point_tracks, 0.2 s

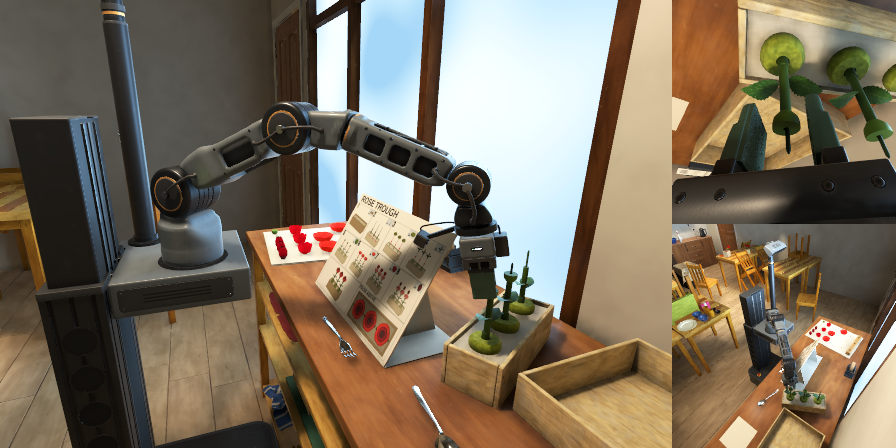R 264 110 695, 21 96 20, 35 -27 90, 38. Base. Camera 500, 0 -96 -28
0: (474.0, 220.5, 0.671)
1: (483.2, 291.9, 0.669)
2: (483.3, 278.5, 0.721)
base: (0.000, 0.000, 0.000)

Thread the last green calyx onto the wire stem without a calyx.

0: (474.7, 210.5, 0.666)
1: (484.2, 282.4, 0.664)
2: (484.2, 269.7, 0.716)
